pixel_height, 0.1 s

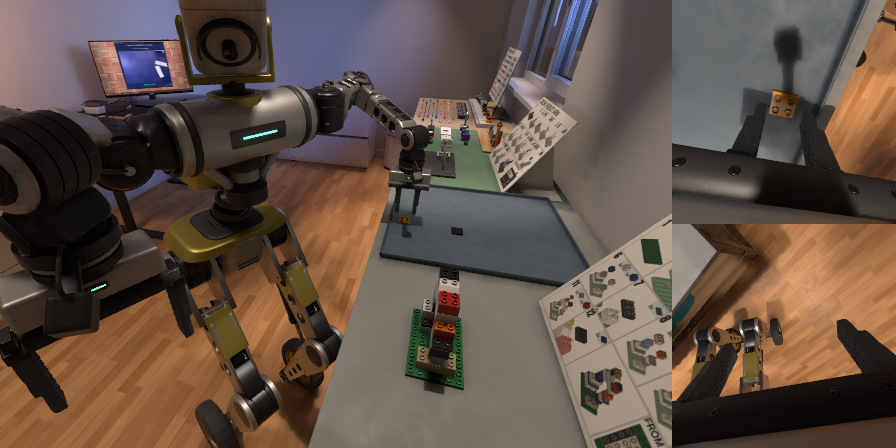R -211 295 226, 0 100 0, -70 0 -71, 110. L 208 469 872, 0 100 0, -97 0 24, 38. Base. Camera 520, 0 51 86, 100 -1 0

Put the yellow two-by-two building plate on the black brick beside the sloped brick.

R126355225 L405209048500500500500 B500500500
